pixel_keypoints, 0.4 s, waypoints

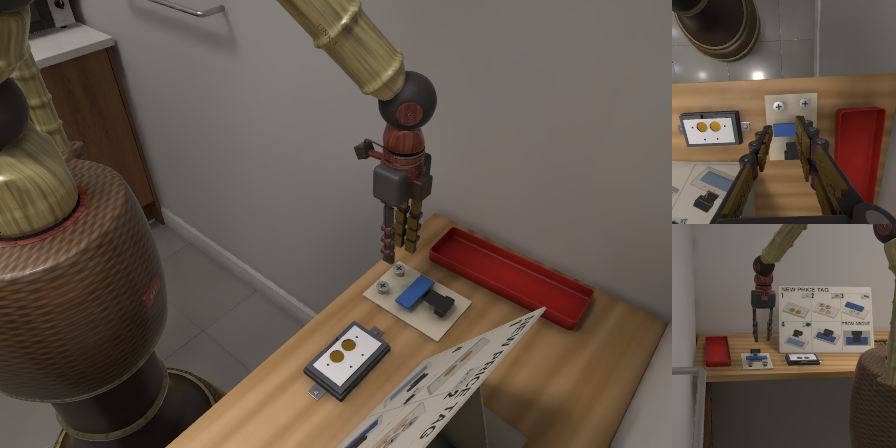R 108 39 886, 3 77 64, 66 -49 56, 34. Camera 729, -2 -77 -64

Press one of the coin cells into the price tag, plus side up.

R547510573
